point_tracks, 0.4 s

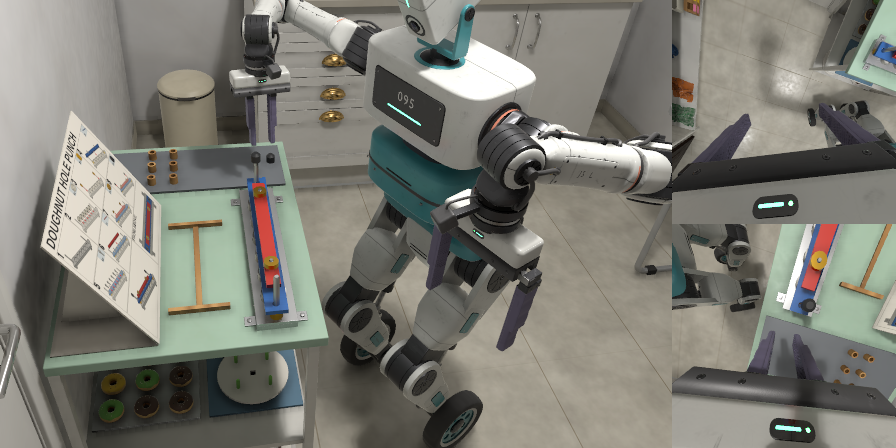R -175 -204 1553, -3 83 56, -94 17 -29, 34. L 188 120 927, -6 77 64, -61 -54 59, 128. Base. Camera 972, 6 -77 -64
0: (259.3, 89.3, 1.485)
1: (272.3, 135.6, 1.561)
2: (250.2, 138.4, 1.545)
10: (485.3, 244.4, 0.851)
11: (431.5, 277.1, 0.971)
12: (507.7, 341.3, 0.884)
base: (0.000, 0.000, 0.000)

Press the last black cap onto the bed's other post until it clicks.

0: (263.7, 92.7, 1.572)
1: (277.3, 137.1, 1.643)
2: (257.3, 141.3, 1.622)
10: (485.4, 244.7, 0.851)
11: (431.6, 277.5, 0.971)
12: (507.8, 341.6, 0.884)
